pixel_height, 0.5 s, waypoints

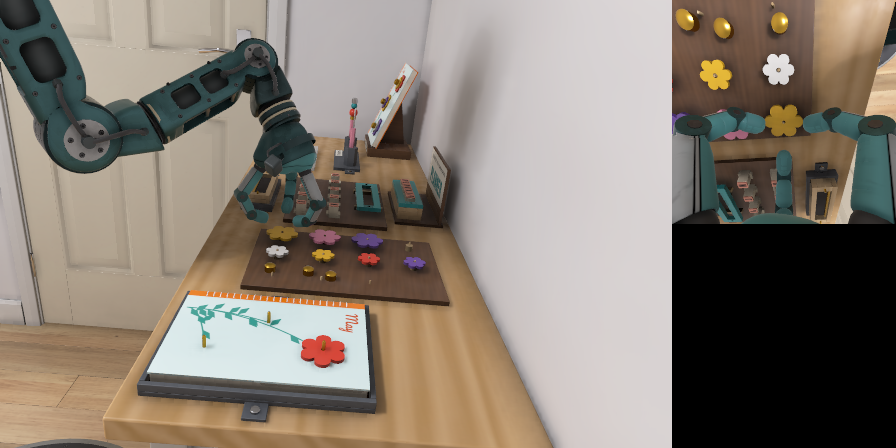R -59 329 757, 0 100 0, -81 0 58, 48, tips 0 -32 136, 28 16 137, -28 16 137. Camera 371, 3 40 92, 100 -9 0

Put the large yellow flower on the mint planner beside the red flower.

R281234017500500500499t500500500i499500500m501500500
